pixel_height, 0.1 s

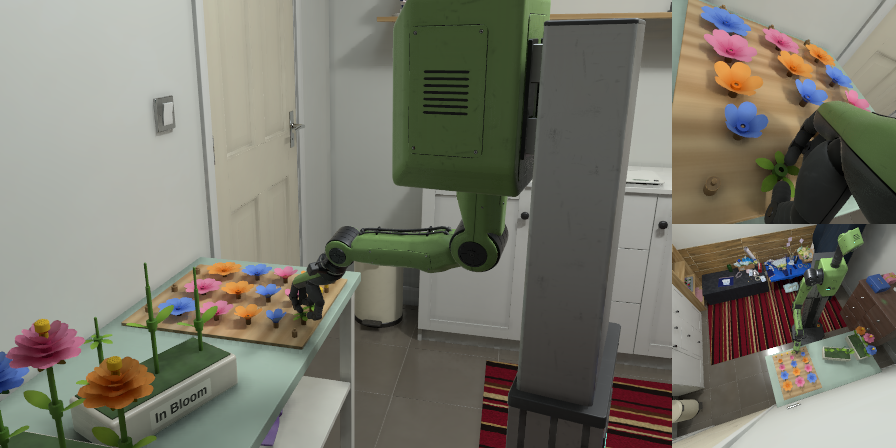R -74 619 1250, -6 100 -5, -63 0 78, 10, tips 18 29 106, 18 64 107, 6 43 68, -10 40 61. Base. Camera 643, 0 30 95, 100 1 0

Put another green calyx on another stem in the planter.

R305312034500501500496t500502499i500497499m500500500r500501499 B500500500
